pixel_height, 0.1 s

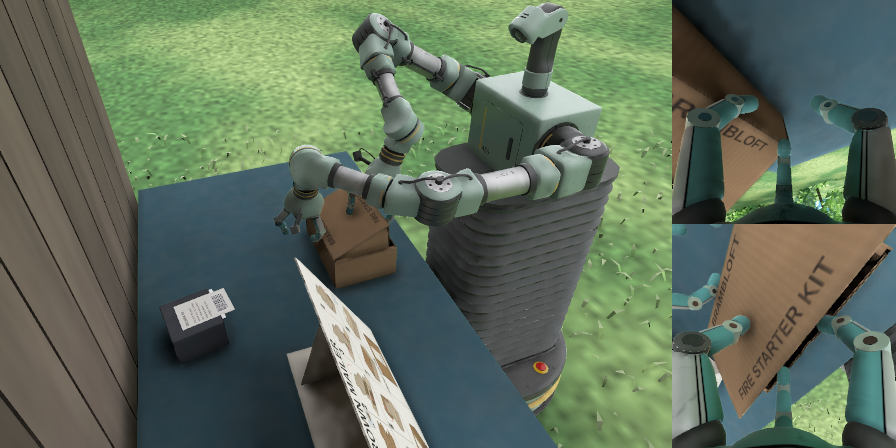R 58 737 1014, -35 93 -12, 87 37 31, 84, tips 0 -51 147, 43 24 147, -43 24 147. L -113 760 989, -14 94 31, -94 -3 -33, 68, tips 0 42 146, 36 -20 147, -36 -21 147. Base. Camera 853, -2 61 79, 100 3 0

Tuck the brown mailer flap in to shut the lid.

R368213107506500483493t500504500i495497500m505497500 L301226093500499500502t500500500i500495500m500500500 B500500500
